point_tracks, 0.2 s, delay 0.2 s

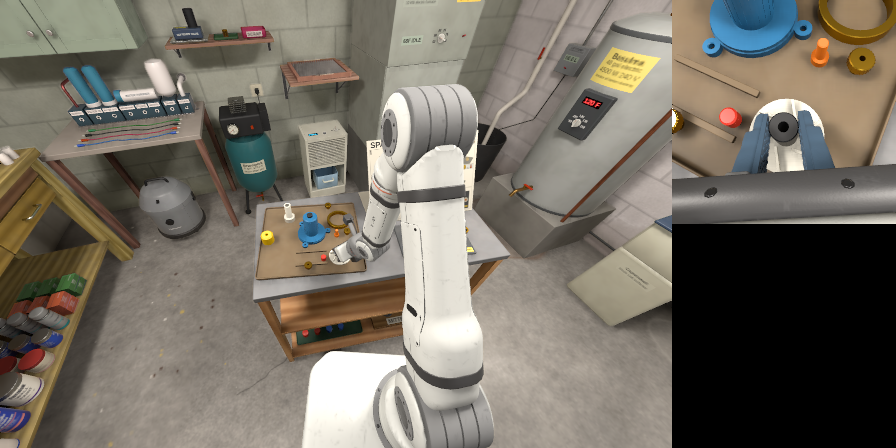R 15 85 845, -36 14 92, 82 -42 39, 24. Base. Camera 730, 0 -67 -74
0: (354.4, 245.7, 0.735)
1: (334.1, 250.5, 0.837)
2: (344.4, 244.6, 0.854)
base: (0.000, 0.000, 0.000)

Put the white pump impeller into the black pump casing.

0: (355.0, 244.6, 0.731)
1: (335.2, 249.1, 0.834)
2: (344.2, 244.0, 0.849)
